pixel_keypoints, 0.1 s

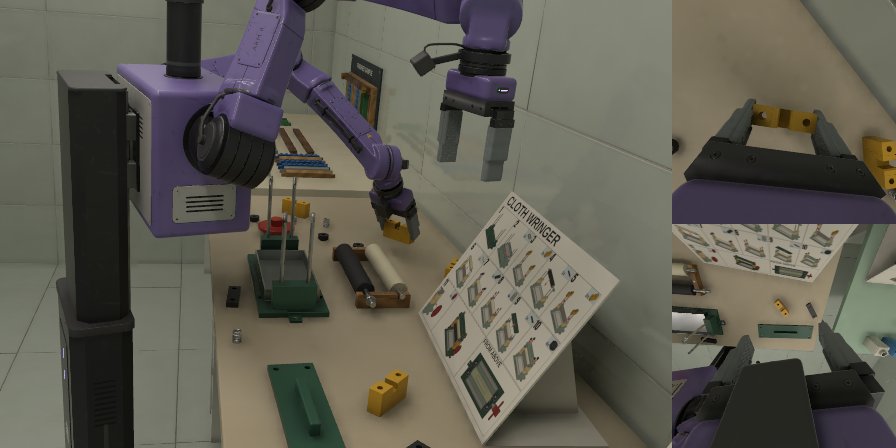R 185 -86 979, -8 94 32, 44 32 -84, 94. L 155 11 1703, 24 71 66, 78 26 -57, 76. Base. Camera 605, 8 -94 -32

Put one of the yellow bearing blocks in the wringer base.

R643277500 L542424475565486483533474475 B500500500
